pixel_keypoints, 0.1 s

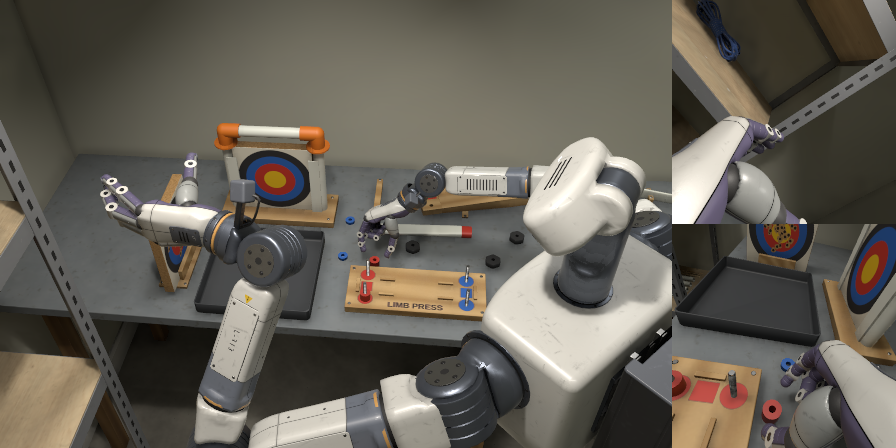R 95 61 1689, -12 93 35, -93 -22 29, 28, tips 15 16 124, 15 76 126, 6 43 74, -10 40 66, -21 39 60. L -254 -71 968, -41 -68 61, 91 -31 26, 96, tips 15 12 123, 21 -106 124, 4 -106 125, -13 -107 122, -28 -104 102. Base. Camera 2091, -4 -72 -70

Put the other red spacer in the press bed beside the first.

R545467501546540501530534500t500503500i500497500m500501499r500500499l500500500 L339512500 B500500500
